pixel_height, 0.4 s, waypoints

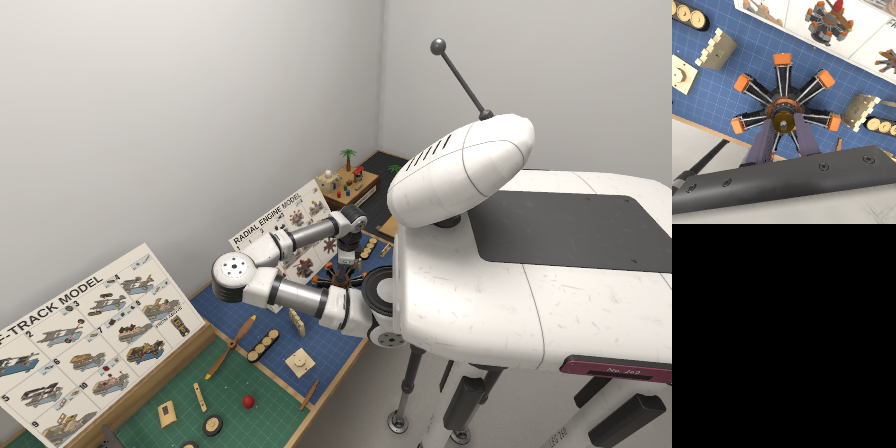R -12 817 722, -17 99 1, 0 -1 100, 29. Base. Camera 965, -2 65 76, 100 3 0

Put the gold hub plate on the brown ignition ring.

R340272139500500499495 B500500500
